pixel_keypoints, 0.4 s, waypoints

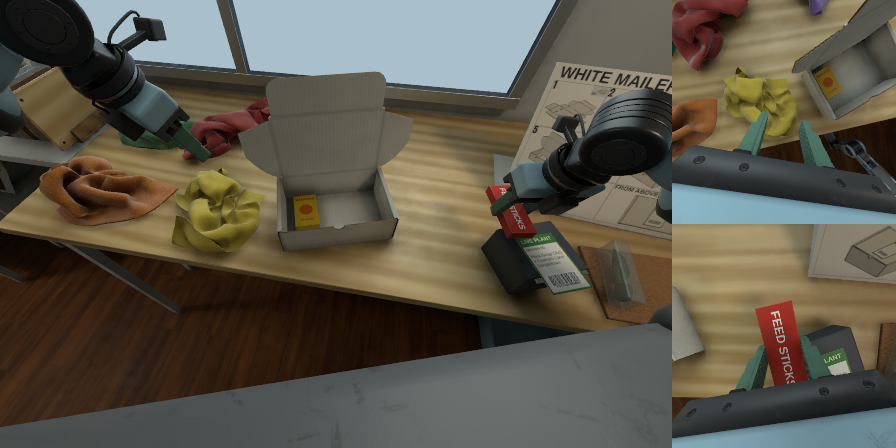R 329 -28 493, 0 35 94, 100 -1 1, 44. L -239 -127 433, 17 32 93, 82 48 -31, 44. Base. Camera 1284, 0 -58 -81

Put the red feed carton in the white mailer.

R619388583577444562605442568 L288297500 B500500500
